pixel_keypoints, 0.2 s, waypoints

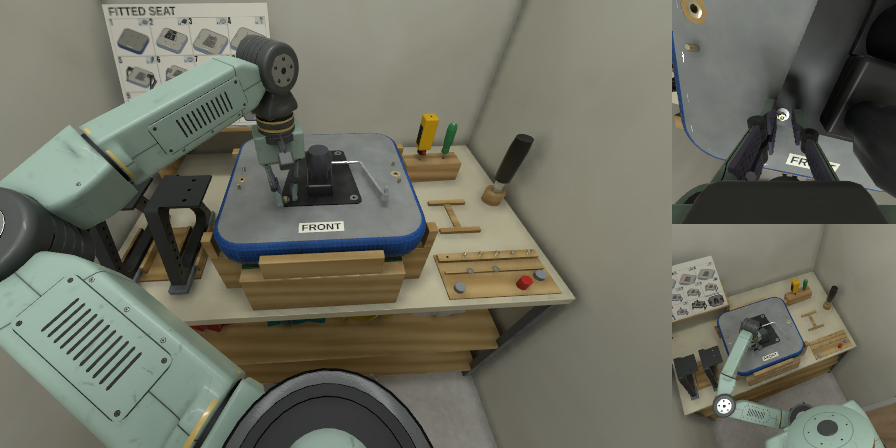R -106 -65 582, -2 69 72, 95 -21 23, 20. Base. Head -4 47. Camera 1329, 0 -68 -73

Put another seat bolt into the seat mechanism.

R442374494440454495458448495 B500500500
